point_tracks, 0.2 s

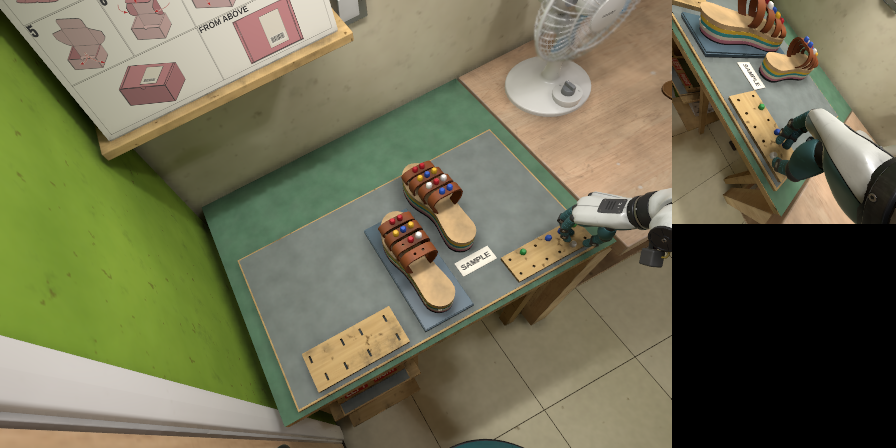R 494 29 848, 17 47 87, -81 -44 39, 20, tips 15 30 125, 24 64 126, 6 64 126, -10 40 66, -21 39 60. Base. Camera 896, -17 -46 -87
0: (600.7, 207.5, 0.744)
1: (588.2, 241.6, 0.840)
2: (567.9, 232.7, 0.856)
3: (0.015, 0.030, 0.125)
4: (0.024, 0.064, 0.126)
5: (0.006, 0.064, 0.126)
6: (-0.010, 0.040, 0.066)
7: (-0.021, 0.039, 0.060)
base: (0.000, 0.000, 0.000)

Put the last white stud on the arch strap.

0: (599.5, 207.1, 0.745)
1: (587.3, 241.3, 0.841)
2: (566.9, 232.3, 0.857)
7: (-0.021, 0.039, 0.059)
